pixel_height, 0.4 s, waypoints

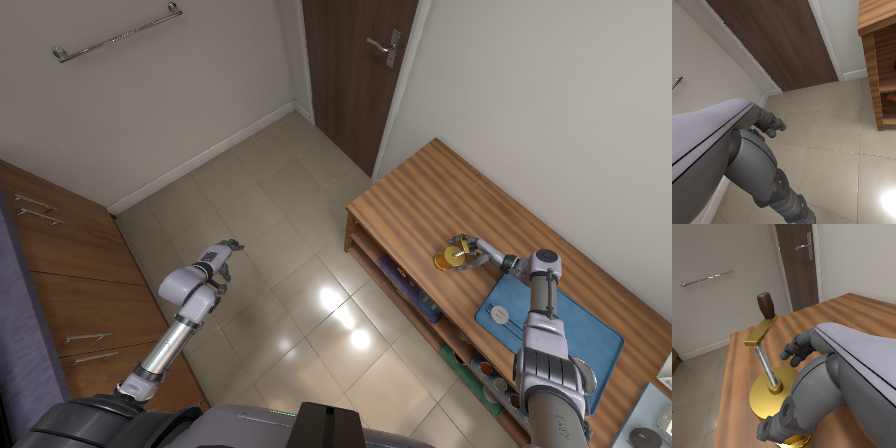R 430 785 190, -75 66 -7, -10 -1 100, 81, tips 15 -1 125, 25 95 125, 5 95 125, -11 40 66, -27 38 59. L -354 771 158, 0 100 0, -16 0 -99, 96, tips 15 12 123, 26 -105 124, 5 -106 125, -16 -106 122, -40 -102 103. Base. Camera 888, 0 93 36, 100 0 0

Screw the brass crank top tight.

R455254102498484500501t500500500i500500500m500500500r500500500l500500499 L233262117500500500500 B500500500
